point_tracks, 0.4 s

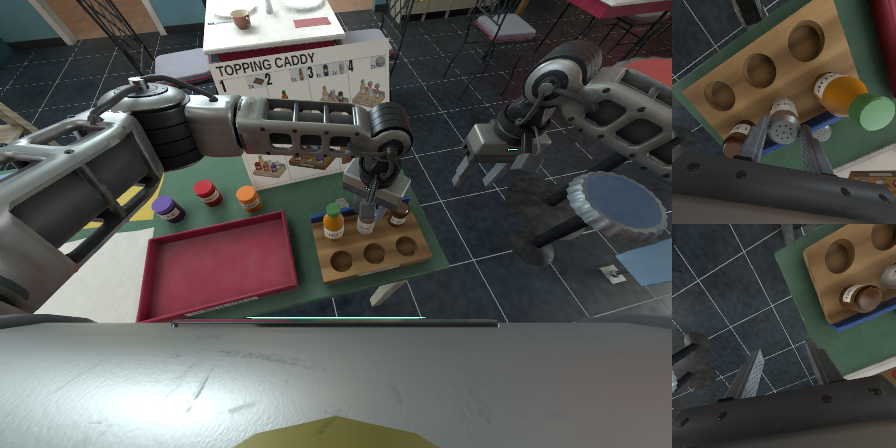R 290 -93 473, 1 47 88, -100 1 0, 56. L 72 -28 497, 0 48 88, -87 -43 24, 39. Base. Head 0 62. Camera 530, 0 -47 -88
0: (511.7, 131.5, 0.367)
1: (490.5, 178.6, 0.473)
2: (454.4, 178.9, 0.473)
10: (376.1, 174.4, 0.391)
11: (355.6, 204.9, 0.504)
12: (379.8, 216.2, 0.490)
base: (0.000, 0.000, 0.000)
head: (0.000, 1.081)

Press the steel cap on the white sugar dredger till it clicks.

0: (511.5, 131.7, 0.367)
1: (490.4, 178.7, 0.473)
2: (454.3, 179.1, 0.473)
10: (376.1, 174.2, 0.391)
11: (352.2, 203.3, 0.506)
12: (383.4, 217.7, 0.487)
